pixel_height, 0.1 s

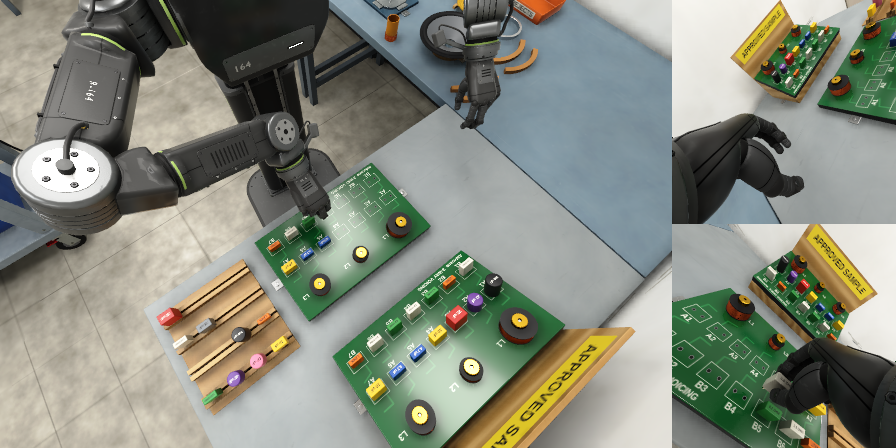R -51 621 274, 0 100 0, 61 0 -80, 7, tips 13 28 104, 19 48 105, 6 47 105, -9 36 47, -18 35 43. L 272 550 465, 0 100 0, -25 0 97, 39, tips 12 -14 105, 20 -65 106, 5 -65 105, -8 -33 56, -18 -32 50. Base. Camera 702, -2 94 35, 100 2 0

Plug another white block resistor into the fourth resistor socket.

R324204050500500500493t502514494i499493498m499493497r500500500l500500500 L462114152500500500501t500500500i500500500m500499500l500500500 B500500500
